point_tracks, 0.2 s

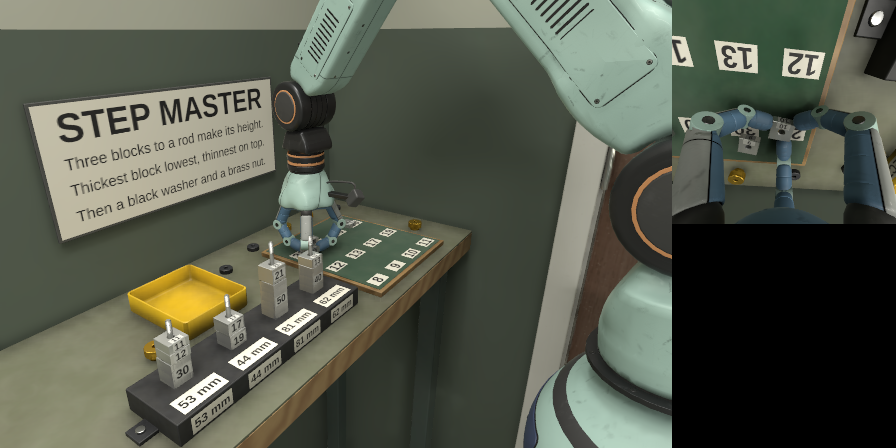R -46 50 803, 1 92 38, -86 20 -46, 26, tips 0 -22 132, 18 10 132, -18 10 132. Base. Camera 354, -1 -92 -38
0: (305.9, 185.6, 0.757)
1: (319.9, 248.9, 0.813)
2: (296.5, 254.9, 0.792)
3: (0.000, -0.022, 0.132)
4: (0.018, 0.010, 0.132)
5: (-0.018, 0.010, 0.132)
base: (0.000, 0.000, 0.000)

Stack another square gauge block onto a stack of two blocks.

0: (304.9, 175.4, 0.747)
1: (315.4, 241.1, 0.800)
2: (299.4, 245.1, 0.785)
3: (0.000, -0.020, 0.131)
4: (0.014, 0.008, 0.130)
5: (-0.014, 0.009, 0.130)
